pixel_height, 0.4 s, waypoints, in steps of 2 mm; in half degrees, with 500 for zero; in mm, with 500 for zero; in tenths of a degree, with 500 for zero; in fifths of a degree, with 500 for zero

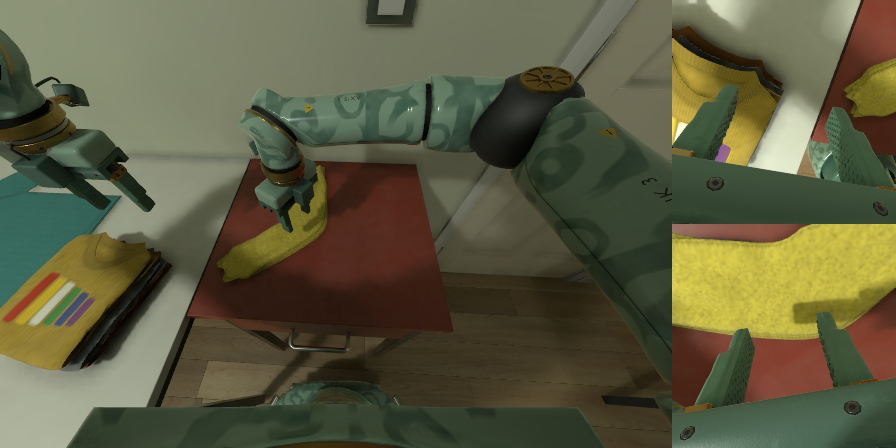R -84 384 288, 1 100 0, 55 0 83, 49. L -356 285 244, 0 100 -1, 100 0 -6, 69. Base. Head 0 55. Camera 1227, 0 82 57, 100 0 0

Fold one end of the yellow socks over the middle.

R296227398 L121201471 E499501
